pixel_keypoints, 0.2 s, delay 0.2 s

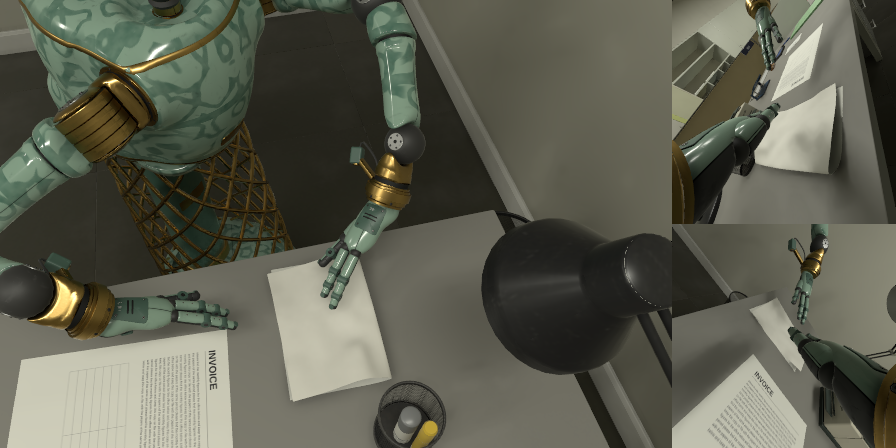R -224 155 707, 8 65 76, 97 -21 8, 24, tips 47 87 62, 23 120 81, 4 129 86. L 36 65 809, 2 69 73, 53 -62 57, 25, tips 47 -87 62, 23 -122 80, 4 -129 86. Camera 1505, 0 -55 -84

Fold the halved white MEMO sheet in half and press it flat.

R300598500318677500347667500t499500500i500501500m500500500 L526494517530561513516587518t500501500i501501501m500500499
